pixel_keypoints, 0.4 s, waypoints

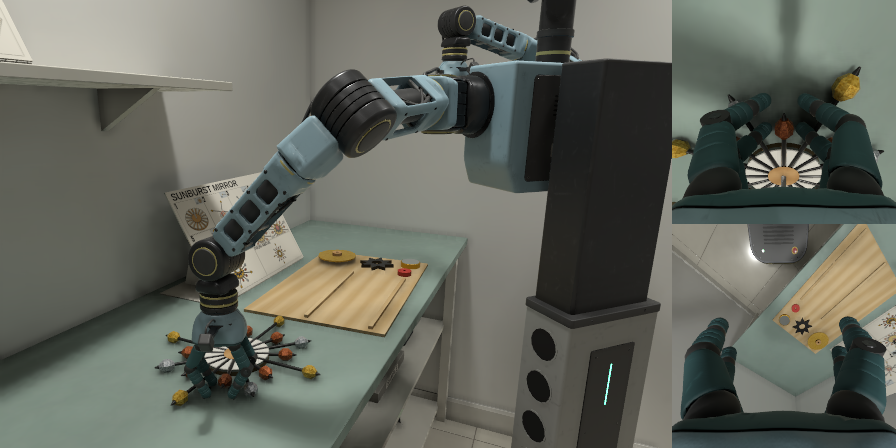R 283 -261 1167, -1 97 24, -93 8 -35, 112, tips 19 -66 131, 19 66 131, -19 66 131, -19 -66 131. L -189 267 785, -1 98 20, -100 -2 2, 26, tips 19 22 131, 19 -21 131, -19 -22 131, -19 22 131. Base. Camera 464, 1 -97 -24

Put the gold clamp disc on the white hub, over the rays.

R616265500635341500590341500i500500500m500500500r500500500 L359495473345603474380604473t500506500i500493500m500494500r500506500 B500500500
